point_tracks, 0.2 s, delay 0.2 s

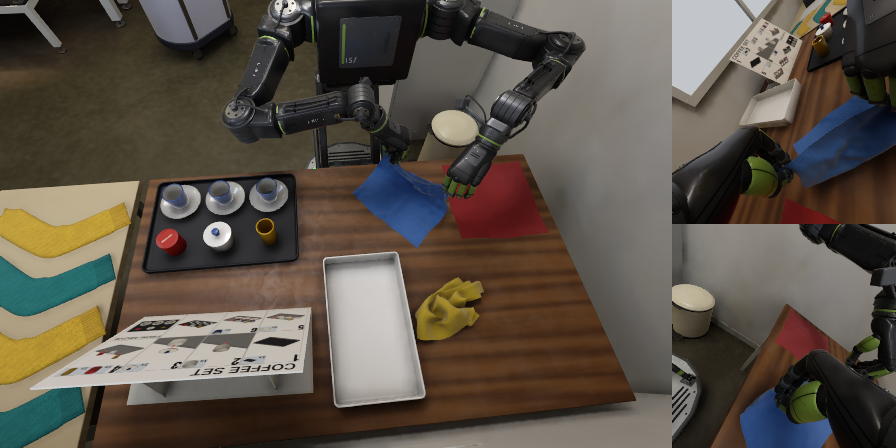R 159 -206 883, -1 44 90, 100 -1 1, 0, tips 16 43 123, 21 55 126, 4 52 124, -12 49 122, -28 51 109. L 301 -92 797, 2 52 85, 70 -62 36, 0, tips 15 -44 123, 22 -54 126, 4 -50 124, -13 -47 122, -28 -49 110. Base. Camera 802, 1 -44 -90
0: (397.8, 121.4, 0.776)
1: (386.5, 152.1, 0.883)
2: (393.4, 152.1, 0.883)
3: (0.016, 0.043, 0.123)
4: (0.021, 0.055, 0.126)
5: (0.004, 0.052, 0.124)
6: (-0.012, 0.049, 0.122)
7: (-0.028, 0.051, 0.109)
10: (465.9, 155.2, 0.695)
11: (452.2, 185.7, 0.801)
12: (447.9, 190.1, 0.794)
13: (0.015, -0.044, 0.123)
14: (0.022, -0.054, 0.126)
15: (0.004, -0.050, 0.124)
16: (-0.013, -0.047, 0.122)
17: (-0.028, -0.049, 0.110)
base: (0.000, 0.000, 0.000)

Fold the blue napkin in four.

0: (398.5, 121.3, 0.780)
1: (387.1, 152.0, 0.887)
2: (394.0, 152.0, 0.887)
3: (0.017, 0.058, 0.117)
4: (0.020, 0.043, 0.121)
5: (0.004, 0.049, 0.123)
10: (466.1, 155.4, 0.699)
11: (452.6, 185.7, 0.805)
12: (448.3, 190.1, 0.798)
13: (0.017, -0.060, 0.116)
14: (0.020, -0.043, 0.121)
15: (0.004, -0.046, 0.123)
